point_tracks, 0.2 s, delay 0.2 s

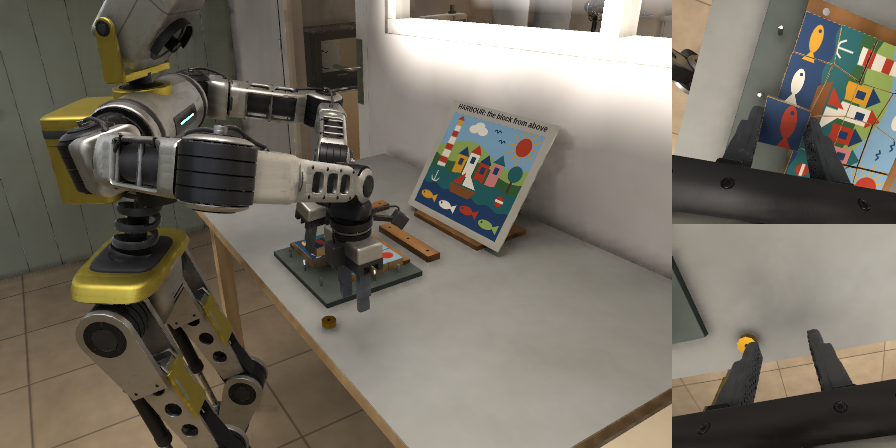R 32 125 949, 5 91 42, 50 34 -80, 45. L -34 40 1162, -13 77 63, 82 -28 50, 40. Base. Camera 601, -5 -91 -42
0: (351.0, 233.0, 0.899)
1: (343.9, 287.4, 0.975)
2: (363.9, 304.3, 0.923)
10: (325.6, 196.7, 1.087)
11: (330.7, 238.0, 1.177)
12: (307.1, 246.3, 1.147)
base: (0.000, 0.000, 0.000)

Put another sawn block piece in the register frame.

0: (350.8, 233.1, 0.899)
1: (343.7, 287.3, 0.975)
2: (363.7, 304.3, 0.923)
10: (323.7, 202.6, 1.077)
11: (330.5, 244.2, 1.166)
12: (306.2, 251.4, 1.141)
